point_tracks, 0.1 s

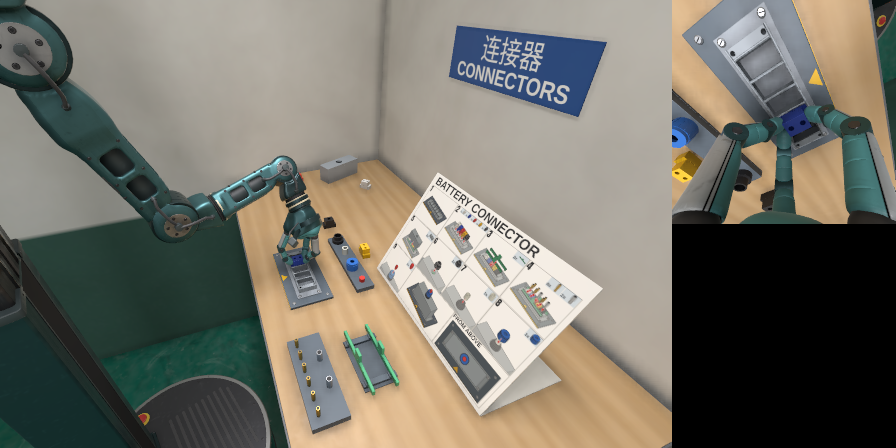R -88 89 920, -5 82 58, -76 -40 51, 19, tips 0 -8 151, 31 18 154, -8 4 152. Base. Camera 1432, -2 -83 -56
0: (301.9, 219.6, 0.851)
1: (307.6, 259.3, 0.910)
2: (297.3, 252.9, 0.930)
3: (0.000, -0.008, 0.151)
4: (0.031, 0.018, 0.154)
5: (-0.008, 0.004, 0.152)
base: (0.000, 0.000, 0.000)

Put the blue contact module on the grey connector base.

0: (301.9, 219.7, 0.851)
1: (305.6, 258.1, 0.914)
2: (299.3, 254.2, 0.926)
3: (0.000, -0.004, 0.150)
4: (0.021, 0.012, 0.151)
5: (-0.003, 0.002, 0.150)
